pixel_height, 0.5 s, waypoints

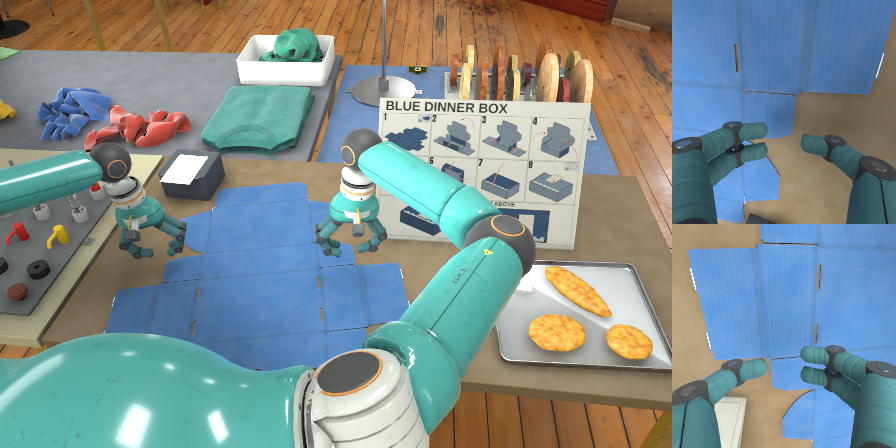R -11 730 760, -13 99 -2, -99 -13 -11, 32, tips 0 -25 129, 12 24 131, -12 24 131. L -397 754 800, 14 99 2, -99 14 -9, 32, tips 0 25 130, 12 -24 130, -12 -24 130. Base. Camera 805, -3 65 76, 100 5 0

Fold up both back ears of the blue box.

R344237047501501499499t500500500i500500500m500500500 L161253051500500499501t500500500i500500500m500500500 B500500500
